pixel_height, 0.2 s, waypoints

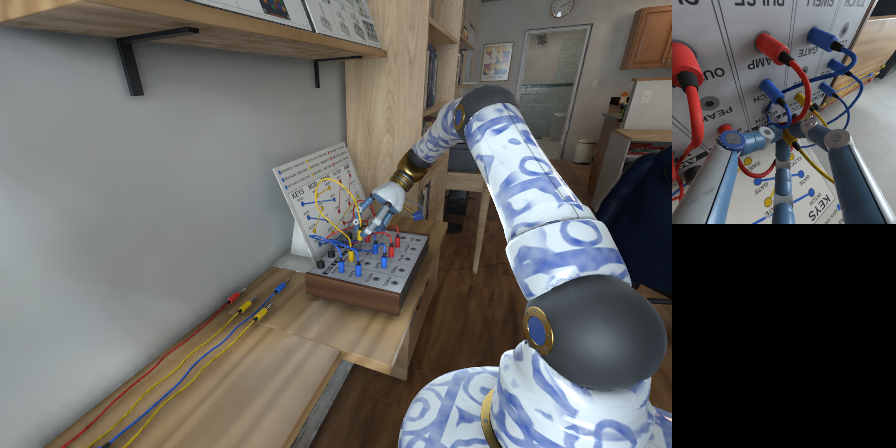R 57 351 773, -64 71 -30, -60 -70 -39, 10, tips 0 -10 145, 14 6 146, -12 5 146. Base. Camera 459, -2 39 92, 100 4 0

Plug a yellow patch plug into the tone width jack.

R362236094499500499490t500499500i496499498m505499498 B500500500
